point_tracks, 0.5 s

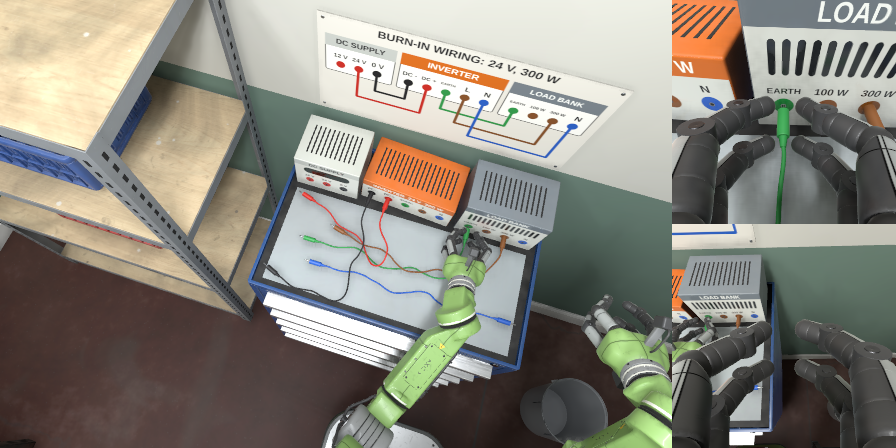R 490 156 826, 23 -44 87, 95 29 -10, 18, tips 18 -17 146, 18 17 147, -18 17 146, -18 -17 147. L 323 37 1152, 28 -65 71, 95 29 -11, 15, tips 18 16 146, 18 -15 146, -18 -15 146, -18 15 146. Base. Camera 1141, 1 -36 -93
0: (634.4, 358.4, 0.723)
1: (601.5, 307.9, 0.828)
2: (623.1, 314.5, 0.825)
3: (0.018, -0.017, 0.146)
4: (0.018, 0.017, 0.147)
5: (-0.018, 0.017, 0.146)
6: (-0.018, -0.017, 0.147)
10: (462.1, 273.3, 1.066)
11: (473.1, 240.1, 1.150)
12: (459.1, 235.9, 1.153)
13: (0.018, 0.016, 0.146)
14: (0.018, -0.015, 0.146)
15: (-0.018, -0.015, 0.146)
16: (-0.018, 0.015, 0.146)
base: (0.000, 0.000, 0.000)

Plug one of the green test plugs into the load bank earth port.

0: (634.4, 358.1, 0.723)
1: (601.5, 307.8, 0.829)
2: (623.2, 314.3, 0.825)
5: (-0.018, 0.017, 0.147)
10: (462.0, 273.0, 1.067)
11: (471.2, 239.3, 1.150)
12: (460.8, 236.2, 1.153)
13: (0.018, 0.011, 0.147)
14: (0.018, -0.010, 0.147)
15: (-0.018, -0.016, 0.147)
16: (-0.018, 0.014, 0.146)
